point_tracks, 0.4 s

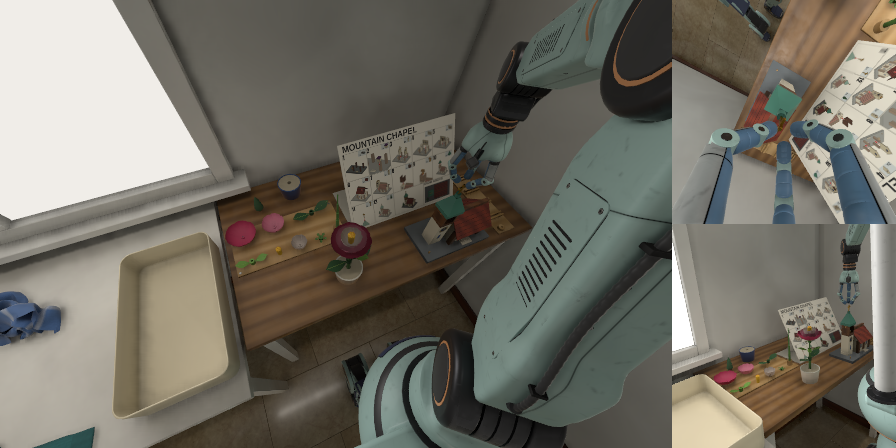R 320 -112 622, 1 56 83, -37 -77 52, 18, tips 0 -18 147, 15 8 146, -15 9 147. Base. Camera 763, 0 -54 -84
0: (489.1, 136.8, 0.522)
1: (469.9, 183.1, 0.612)
2: (460.0, 172.5, 0.632)
3: (0.000, -0.018, 0.147)
4: (0.015, 0.008, 0.146)
5: (-0.015, 0.009, 0.147)
base: (0.000, 0.000, 0.000)

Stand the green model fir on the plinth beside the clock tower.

0: (457.7, 128.8, 0.523)
1: (444.2, 179.0, 0.608)
2: (429.9, 163.1, 0.638)
3: (0.000, -0.028, 0.147)
4: (0.024, 0.014, 0.146)
5: (-0.024, 0.014, 0.147)
